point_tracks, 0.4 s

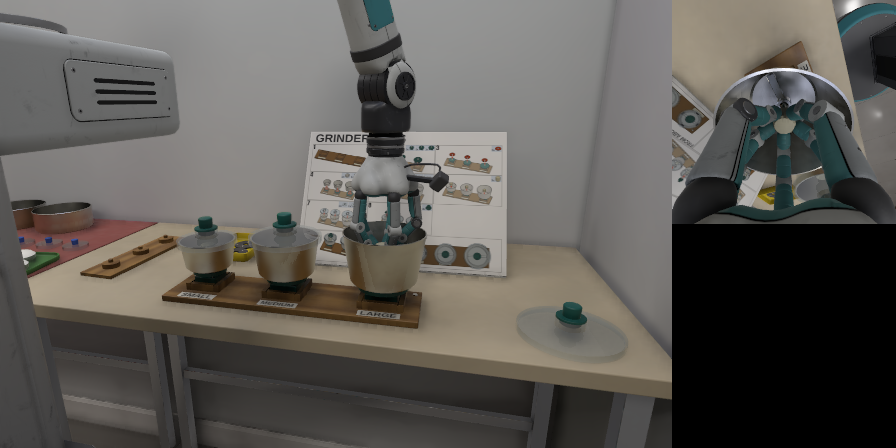R 79 34 722, 1 96 28, -99 -2 10, 22, tips 0 -19 146, 17 -6 146, 11 16 146, -11 15 146, -18 -6 146. Base. Camera 346, -1 -96 -27
0: (383.9, 172.0, 0.688)
1: (395.0, 243.4, 0.720)
2: (369.9, 242.9, 0.724)
3: (0.000, -0.019, 0.146)
4: (0.017, -0.006, 0.146)
5: (0.011, 0.016, 0.146)
6: (-0.011, 0.015, 0.146)
7: (-0.018, -0.006, 0.146)
base: (0.000, 0.000, 0.000)

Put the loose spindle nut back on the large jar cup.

0: (384.8, 177.3, 0.690)
1: (391.4, 248.3, 0.722)
2: (375.3, 247.9, 0.724)
3: (0.000, -0.005, 0.138)
4: (-0.003, 0.001, 0.133)
5: (-0.002, 0.000, 0.134)
6: (0.002, -0.002, 0.133)
7: (0.004, 0.000, 0.133)
